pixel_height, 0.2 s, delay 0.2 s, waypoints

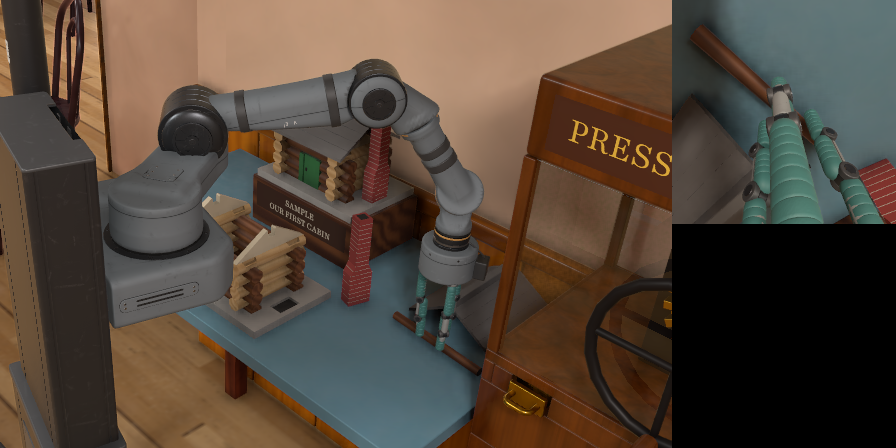R 250 963 1284, -1 100 0, -75 -1 -66, 43. Base. Camera 997, 3 50 87, 100 -7 0

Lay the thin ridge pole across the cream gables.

R434338019499500500500 B500500500
